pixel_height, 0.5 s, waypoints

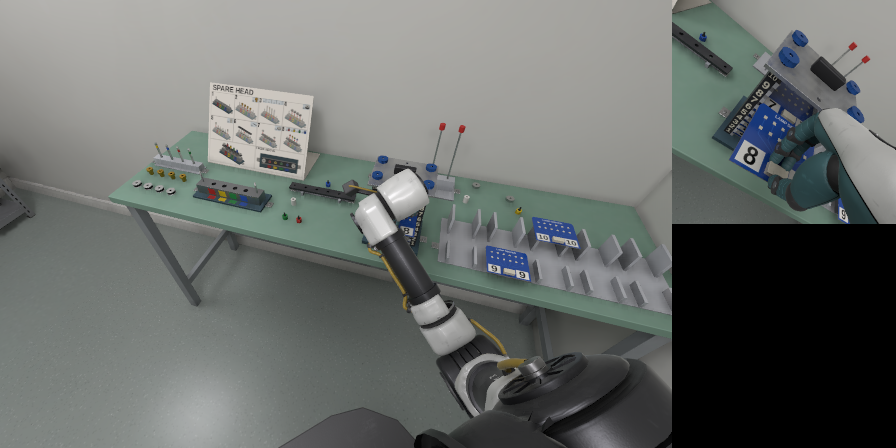R 139 534 524, 2 100 5, 30 -5 95, 9, tips 15 32 124, 24 56 125, 6 57 125, -10 43 55, -22 42 51. Base. Head -28 45. Camera 713, 0 71 70, 100 0 0

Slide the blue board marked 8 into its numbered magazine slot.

R393217174508502497491t501515496i498493498m500493497r500500500l500500500 B500500500
